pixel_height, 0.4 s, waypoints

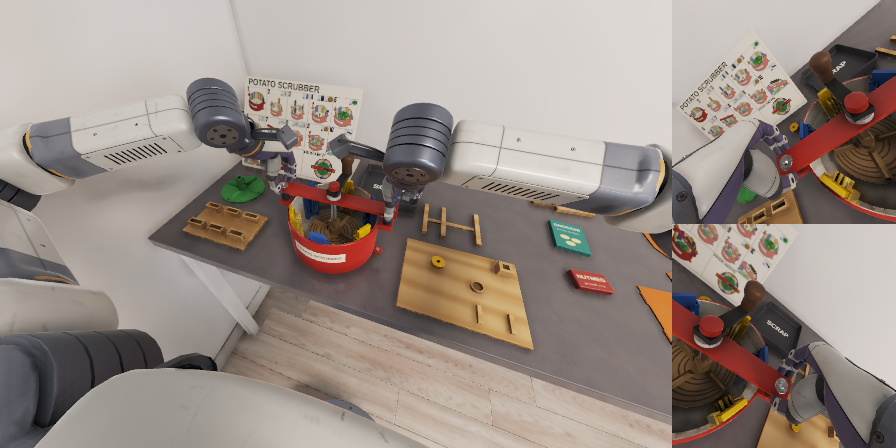R 116 326 351, 0 100 0, 33 0 94, 30, tips 15 25 124, 23 70 125, 7 70 125, -10 41 57, -22 41 52. L -125 325 435, 0 100 0, -33 0 -94, 30, tips 15 -25 124, 23 -70 125, 6 -70 125, -10 -42 57, -22 -41 51. Base. Camera 478, 0 73 68, 100 0 0

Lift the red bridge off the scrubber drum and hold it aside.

R391200175500500500485t502526492i499487496m499487496r500501499l500500500 L281176175500500500485t502473491i499513497m500513495r499499499l500500500 B500500500
